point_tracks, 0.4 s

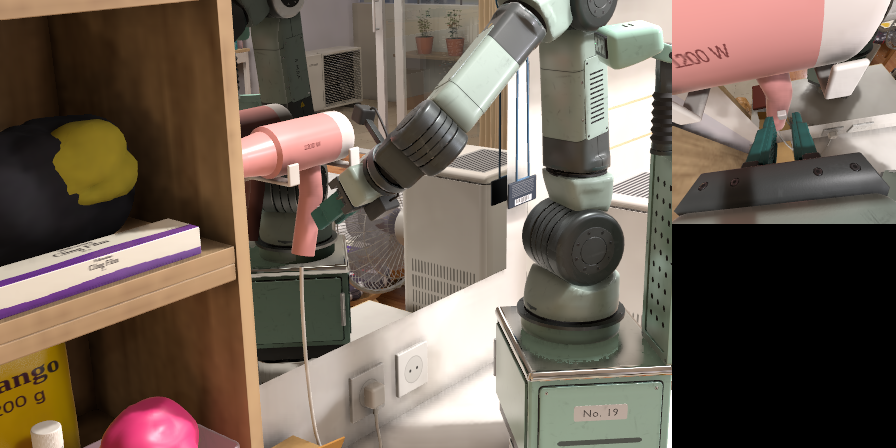R -9 -13 1366, -56 42 71, 69 -24 68, 24. Camera 1626, -4 -96 -29
0: (379.3, 174.9, 1.281)
1: (318.1, 217.4, 1.351)
2: (339.6, 210.3, 1.381)

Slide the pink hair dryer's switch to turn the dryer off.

0: (384.1, 172.0, 1.274)
1: (316.4, 216.9, 1.336)
2: (349.3, 206.0, 1.382)
